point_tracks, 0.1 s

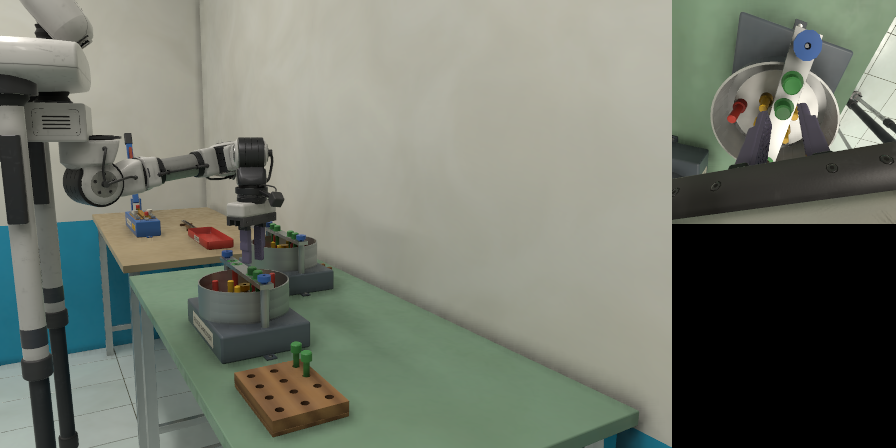R -181 70 1178, 0 99 16, -52 14 -84, 31. Base. Camera 1290, 1 -99 -17
0: (250.9, 200.5, 1.158)
1: (259.6, 252.9, 1.199)
2: (244.5, 257.3, 1.157)
base: (0.000, 0.000, 0.000)

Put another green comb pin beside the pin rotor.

0: (257.5, 195.5, 1.122)
1: (266.1, 249.7, 1.163)
2: (250.7, 254.1, 1.120)
